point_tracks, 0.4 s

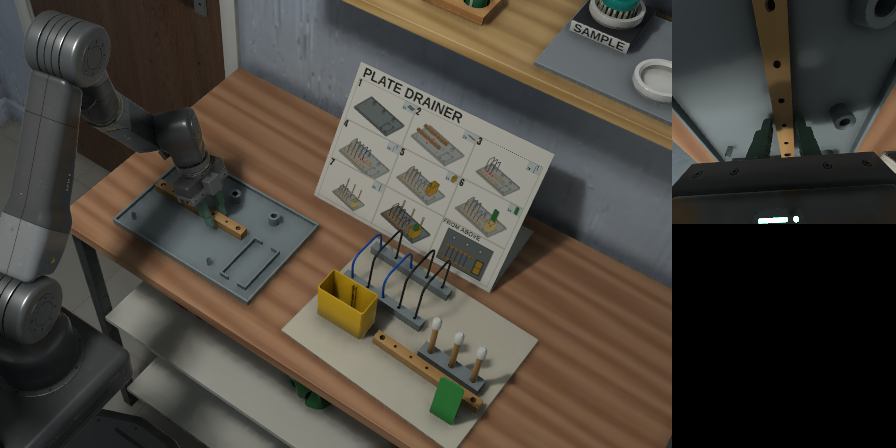R -256 -18 1821, 23 75 62, 56 -62 54, 29. Base. Camera 1429, 4 -64 -77
0: (195.6, 169.8, 1.746)
1: (206.7, 221.6, 1.807)
2: (221.6, 207.3, 1.834)
base: (0.000, 0.000, 0.000)

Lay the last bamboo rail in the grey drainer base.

0: (195.1, 166.4, 1.738)
1: (206.4, 218.6, 1.800)
2: (221.2, 204.2, 1.826)
